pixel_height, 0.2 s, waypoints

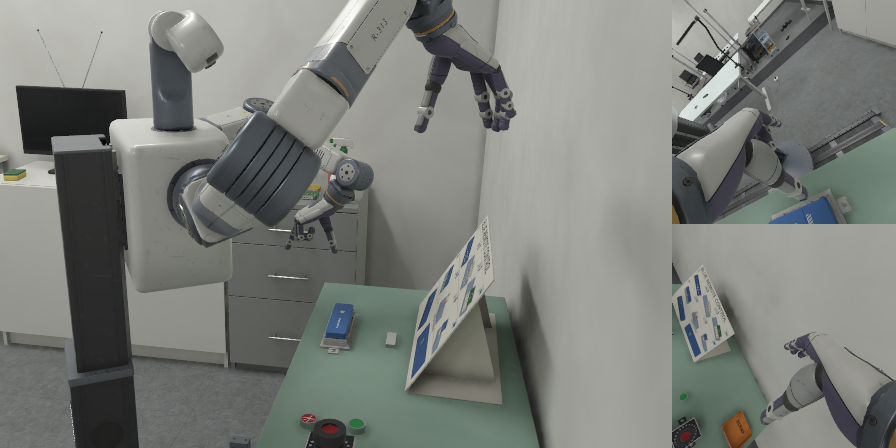R 175 146 926, 0 100 0, 91 0 40, 96, tips 15 -12 123, 21 106 124, 4 106 125, -13 107 122, -28 104 102. L -48 560 1533, 0 100 0, 99 0 -15, 72, tips 15 13 123, 16 -106 124, 6 -43 75, -10 -40 66, -22 -39 59. Base. Camera 733, 1 31 95, 100 -3 0

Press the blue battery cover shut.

done
